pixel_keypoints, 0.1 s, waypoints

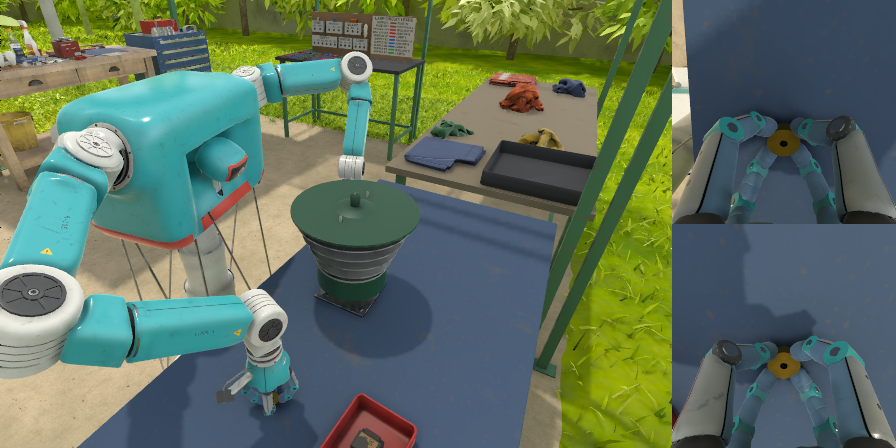R -121 329 711, 0 85 53, -9 -53 84, 21, tips 0 -17 122, 17 0 121, 0 17 121, -17 0 122. L 42 16 1205, -1 84 54, 89 -24 39, 21, tips 0 17 122, 17 0 122, 0 -17 122, -17 0 122. Base. Camera 679, 1 -84 -54

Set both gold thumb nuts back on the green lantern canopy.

R428678477434753488435734471t500514492i479500488m500479488r522500488 L513445487516494485509496490t500486493i480500489m500520489r521500488 B500500500
